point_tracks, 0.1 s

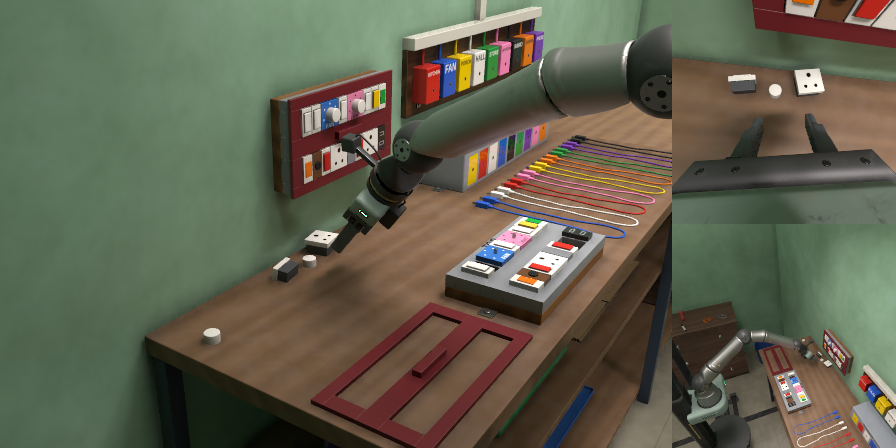R 21 18 1178, -44 57 69, 48 -49 72, 55. Base. Camera 546, -1 -92 -39
0: (383.0, 189.7, 1.095)
1: (336.6, 245.4, 1.151)
2: (357.7, 222.6, 1.205)
base: (0.000, 0.000, 0.000)

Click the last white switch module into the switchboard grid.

0: (355.0, 198.2, 1.092)
1: (302.8, 249.2, 1.143)
2: (328.7, 231.3, 1.198)
